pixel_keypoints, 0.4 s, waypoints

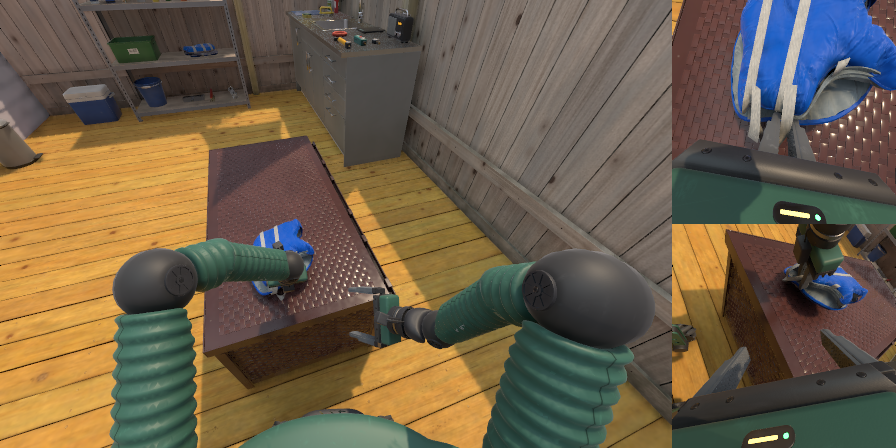R 53 248 736, -62 13 78, -2 -99 15, 110. L -169 195 872, -21 36 91, 96 -10 26, 13. Base. Camera 1354, 0 -70 -71

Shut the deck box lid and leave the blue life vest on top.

R550639500 L458580533458591524452592528 B500500500
